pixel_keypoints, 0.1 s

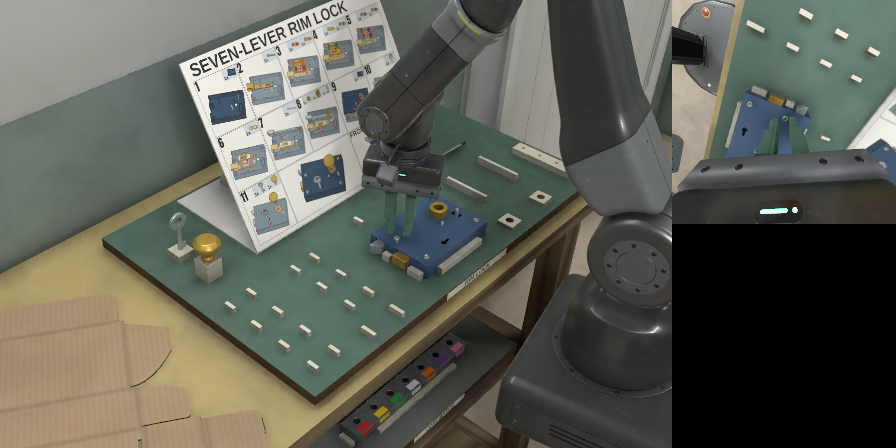R 94 2 1311, -2 80 60, -97 -17 19, 14. Base. Camera 1694, 2 -79 -61

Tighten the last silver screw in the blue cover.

R564406503570504508548510497 B500500500
